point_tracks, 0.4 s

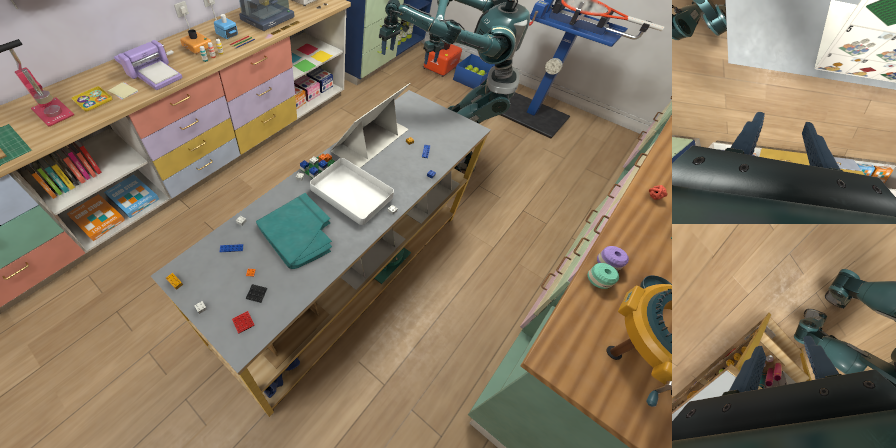R 576 -990 2274, 0 62 79, 94 -27 22, 54. L 270 -906 1946, 0 60 80, -73 54 -41, 54. Base. Camera 2114, 1 -60 -80
0: (433.9, 40.4, 2.179)
1: (424.3, 61.2, 2.266)
2: (435.0, 59.0, 2.282)
10: (389.6, 25.3, 1.850)
11: (382.0, 51.4, 1.931)
12: (391.6, 46.3, 1.961)
base: (0.000, 0.000, 0.000)

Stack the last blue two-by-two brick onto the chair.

10: (389.6, 25.2, 1.850)
11: (382.1, 51.3, 1.931)
12: (391.7, 46.3, 1.961)
base: (-0.111, 0.068, -0.136)
